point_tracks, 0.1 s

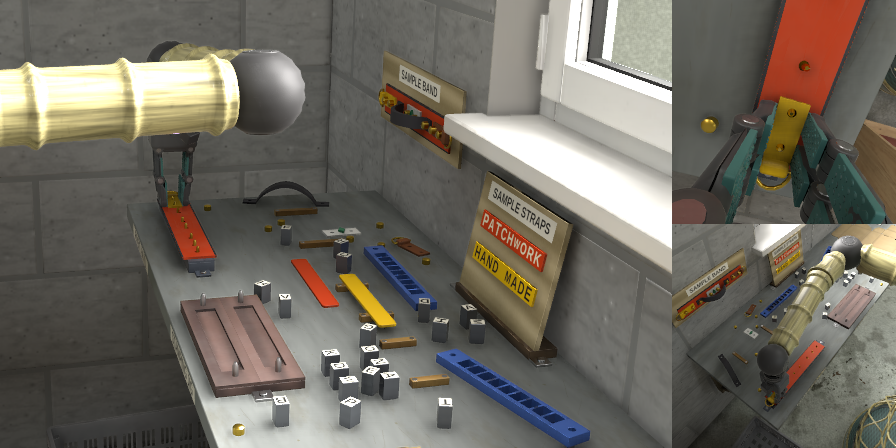R -294 -56 1919, -4 95 32, -96 5 -28, 24. Camera 612, 4 -95 -32
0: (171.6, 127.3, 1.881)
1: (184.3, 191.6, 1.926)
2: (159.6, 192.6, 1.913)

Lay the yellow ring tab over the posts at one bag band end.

0: (171.7, 127.8, 1.881)
1: (183.3, 192.2, 1.925)
2: (160.8, 193.1, 1.914)
